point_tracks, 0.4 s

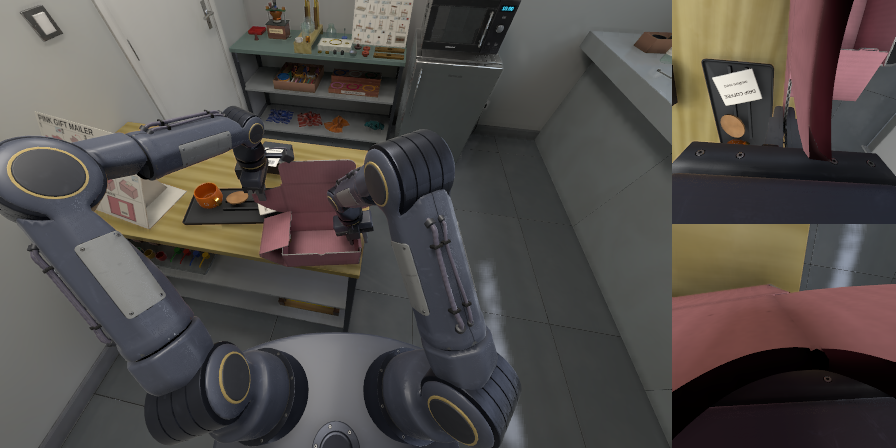R 73 51 808, 23 56 80, 97 -16 -17, 35. L -210 -81 712, -6 55 83, 1 83 -55, 2. Base. Head 0 54. Camera 716, 0 -58 -81
0: (350.8, 217.6, 0.712)
1: (349.1, 240.2, 0.813)
2: (366.0, 237.7, 0.803)
10: (252.2, 162.8, 0.612)
11: (260.9, 197.5, 0.706)
12: (262.0, 191.5, 0.718)
base: (0.000, 0.000, 0.000)
head: (-0.001, 0.949)

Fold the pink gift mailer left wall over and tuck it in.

0: (350.8, 217.2, 0.711)
1: (349.8, 239.9, 0.810)
2: (365.3, 237.3, 0.802)
10: (252.9, 163.7, 0.615)
11: (261.5, 197.9, 0.709)
12: (262.6, 192.5, 0.720)
head: (-0.002, 0.947)
